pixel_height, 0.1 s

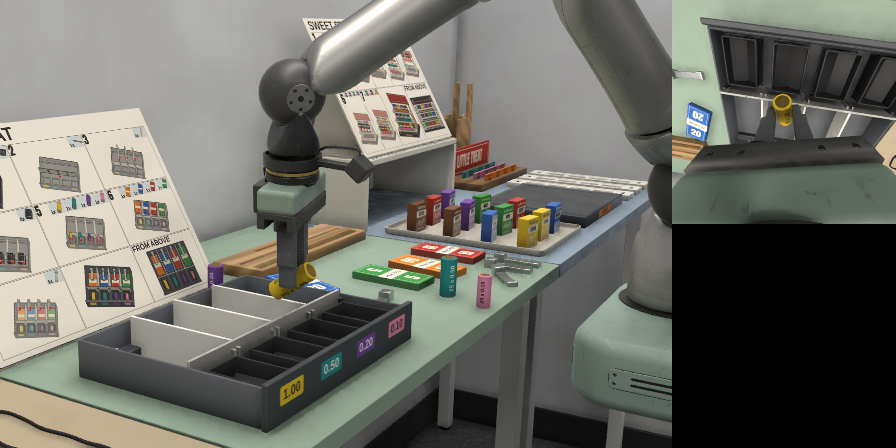R -46 310 1085, 1 99 12, -32 11 -94, 23. Base. Camera 415, 0 22 97, 100 -2 0

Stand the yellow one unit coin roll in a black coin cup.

R280284105501506514477
